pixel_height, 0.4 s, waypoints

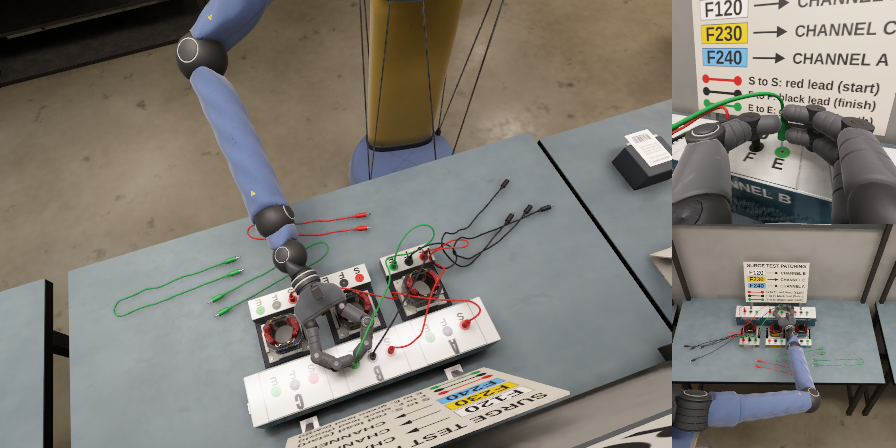R -2 849 135, 53 5 -85, -85 5 -53, 2, tips 0 -15 159, 15 7 160, -15 13 160. Base. Camera 992, -4 89 46, 100 5 0

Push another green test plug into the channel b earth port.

R354361135496499502498t500515491i500486492m500487494
